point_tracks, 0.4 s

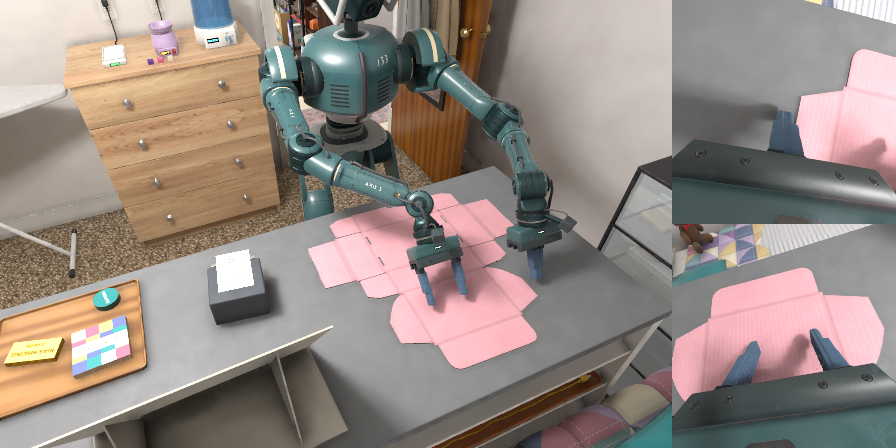R 245 156 978, 28 96 -6, -94 26 -24, 70. L 462 113 1020, 19 94 28, -94 25 -23, 0. Base. Camera 805, -3 -75 -66
0: (430.2, 241.3, 0.985)
1: (463.5, 287.5, 0.989)
2: (427.9, 299.5, 0.967)
10: (532.0, 222.7, 0.987)
11: (531.7, 272.9, 1.017)
12: (538.9, 270.5, 1.022)
base: (0.000, 0.000, 0.000)

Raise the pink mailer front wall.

0: (429.5, 247.9, 0.999)
1: (462.4, 293.5, 1.002)
2: (427.2, 305.4, 0.980)
10: (529.7, 228.9, 1.000)
11: (529.5, 278.3, 1.030)
12: (536.7, 275.9, 1.035)
